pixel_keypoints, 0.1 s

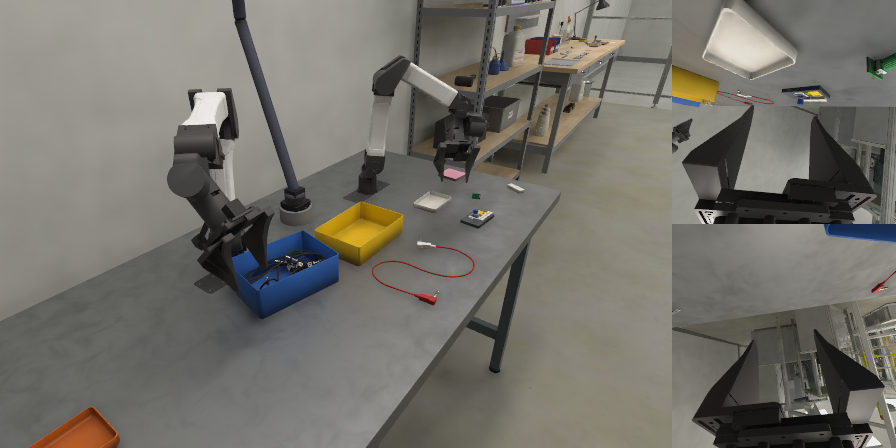R -159 92 781, 62 78 -1, 53 -41 74, 74. L 379 -145 1376, -4 92 -38, 100 3 -3, 75. Camera 1474, -1 -88 -48

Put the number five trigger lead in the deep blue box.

R372497498394594497430556497 L614383500631432500602431500
